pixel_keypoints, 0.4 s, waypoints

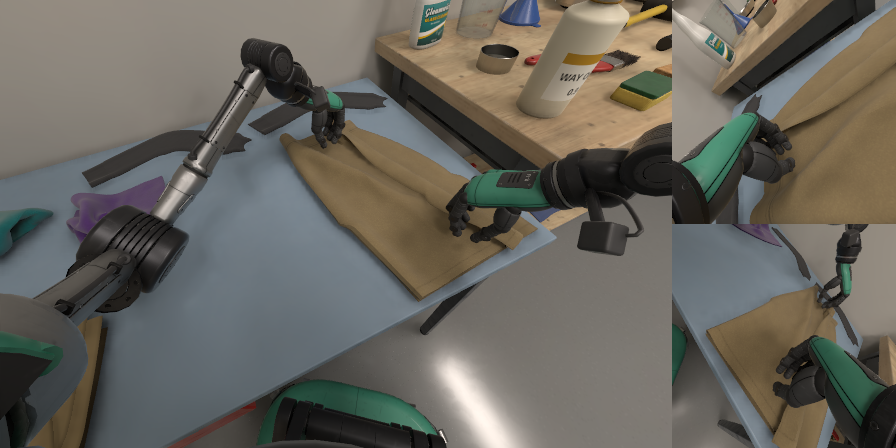R 221 13 427, 5 58 81, -79 -47 38, 12, tips 15 34 124, 21 61 126, 4 60 125, -13 61 122, -28 62 109. L -18 -192 585, 0 55 83, -73 57 -37, 11, tips 15 -34 124, 21 -60 125, 4 -60 126, -12 -61 122, -28 -63 109. Base. Head 12 42. Camera 1205, -4 -58 -81

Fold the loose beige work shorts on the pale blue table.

R656448543632526534617514531t500500500i500499500m500500500r500500500l500500500 L492312533487390525498379529t499500501i500499500m500499499r500500500l500500500 B500500500 E500500
